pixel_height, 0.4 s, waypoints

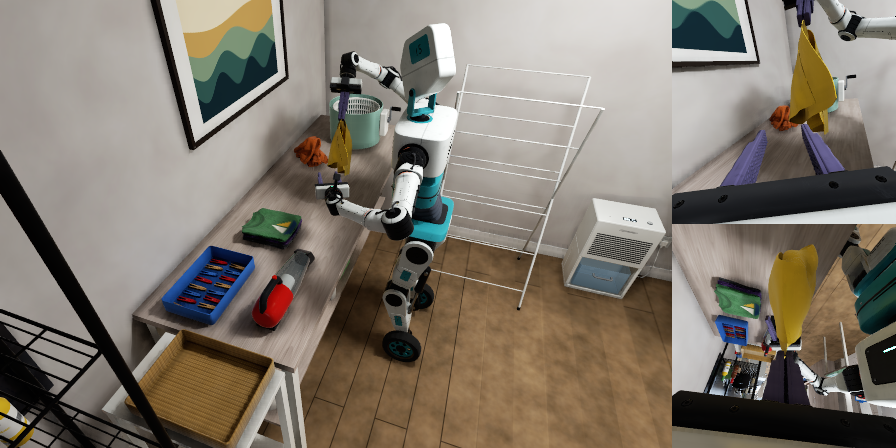R 20 688 1571, -14 67 -73, 98 0 -20, 2. L -38 883 1431, -13 12 98, 99 1 13, 59. Base. Camera 1111, 0 62 78, 100 0 0

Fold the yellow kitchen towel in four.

R341116423500500500502 L327172221507492499497 B500500500
